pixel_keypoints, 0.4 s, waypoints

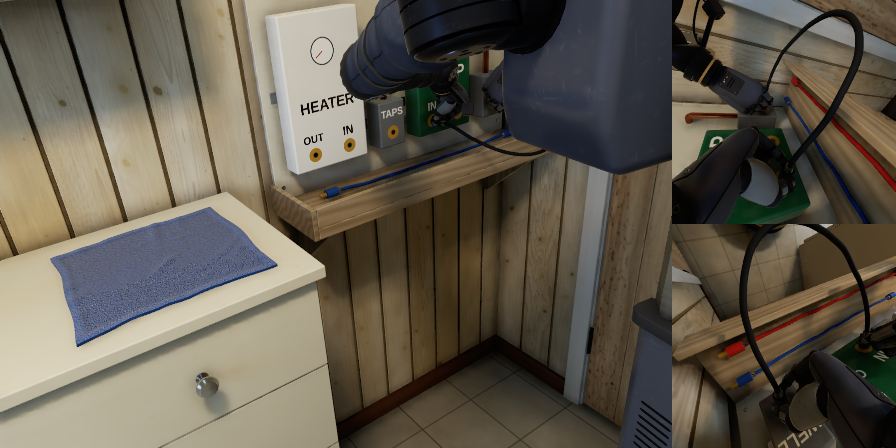R 432 -316 1392, 15 14 98, -54 84 -3, 6, tips 16 32 124, 17 61 125, 6 45 63, -10 43 56, -22 42 51. L 255 -251 1301, -27 48 83, -83 32 -46, 5, tips 15 -34 124, 16 -62 125, 7 -45 63, -10 -43 56, -22 -42 51. Base. Camera 482, -10 -89 -44

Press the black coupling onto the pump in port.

R672292499667311499661326499t500498500i500502500m500500500r500500500l501499500 L626296498598349498607343500t501503500i500498500m500500500r500500500l501501500 B500500500
